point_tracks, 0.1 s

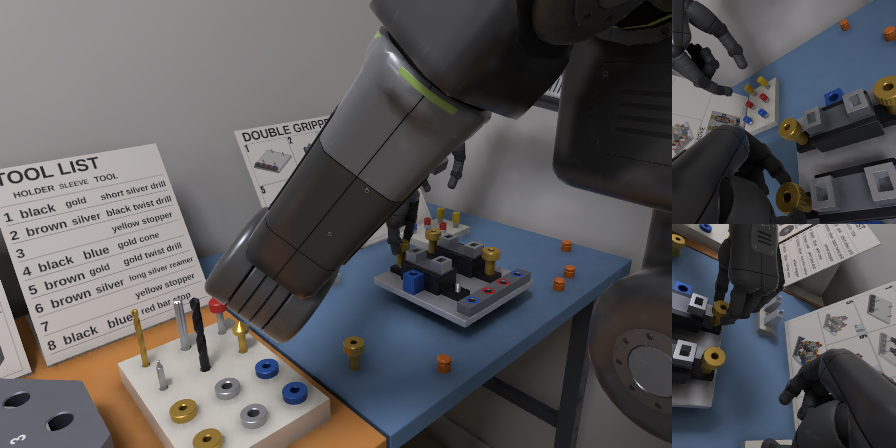R 202 -78 950, 5 93 36, -97 13 -19, 21, tips 15 22 124, 15 73 125, 6 44 74, -10 40 66, -22 39 60. L 111 30 829, 4 93 37, -51 33 -79, 15, tips 16 -25 124, 16 -66 125, 7 -45 69, -10 -42 62, -21 -40 56. Base. Camera 425, -4 -93 -36
0: (440.2, 120.7, 0.907)
1: (448.3, 181.7, 0.954)
2: (428.6, 184.0, 0.946)
3: (0.015, 0.022, 0.124)
4: (0.015, 0.073, 0.125)
5: (0.006, 0.044, 0.074)
6: (-0.010, 0.040, 0.066)
7: (-0.022, 0.039, 0.060)
10: (401.5, 172.6, 0.785)
11: (396.3, 244.7, 0.815)
12: (404.5, 237.2, 0.843)
13: (0.016, -0.025, 0.124)
14: (0.016, -0.066, 0.125)
15: (0.007, -0.045, 0.069)
16: (-0.010, -0.042, 0.062)
17: (-0.021, -0.040, 0.056)
base: (0.000, 0.000, 0.000)

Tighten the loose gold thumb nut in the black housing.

4: (0.015, 0.072, 0.125)
7: (-0.021, 0.039, 0.060)
10: (401.5, 172.6, 0.785)
11: (398.1, 243.0, 0.821)
12: (402.8, 238.7, 0.837)
13: (0.018, -0.046, 0.119)
14: (0.019, -0.046, 0.120)
16: (-0.010, -0.042, 0.061)
